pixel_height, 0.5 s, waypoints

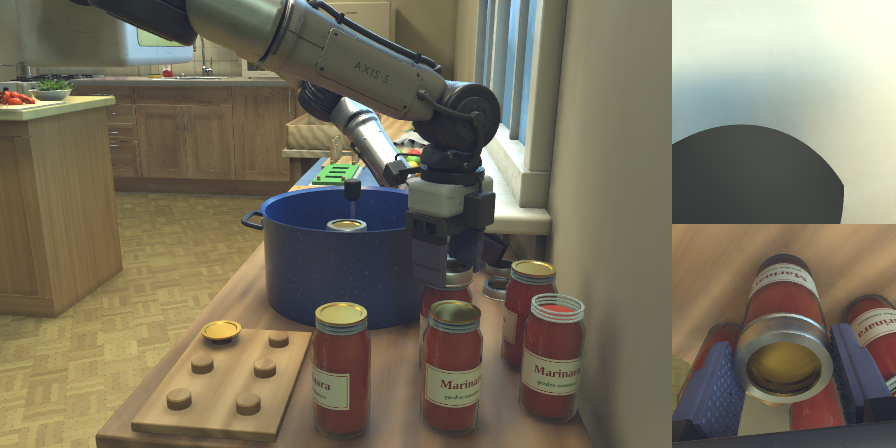R 129 243 660, 0 100 0, 72 0 70, 57. L 278 342 999, 74 37 -56, -60 0 -80, 13. Base. Camera 378, 0 28 96, 100 0 0

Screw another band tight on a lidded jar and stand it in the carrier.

R445268130500620500490 L488250034500501500500 B500500500
